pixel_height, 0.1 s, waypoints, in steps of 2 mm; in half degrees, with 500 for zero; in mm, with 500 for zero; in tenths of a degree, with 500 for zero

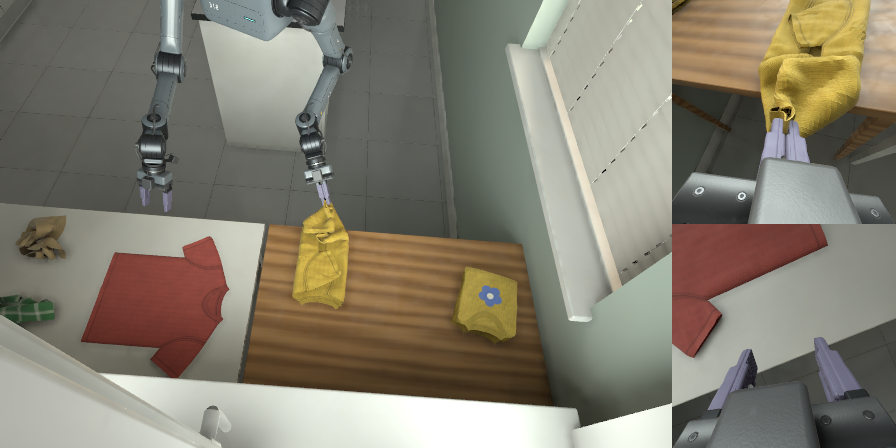R -532 1210 826, -12 91 -41, -96 0 28, 67. L 28 1257 890, 28 62 -74, -94 32 -9, 5. Base. Camera 2093, 4 84 53, 100 -5 0

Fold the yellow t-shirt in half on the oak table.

R156203441500499500500 L326196418500500500502 B517507500
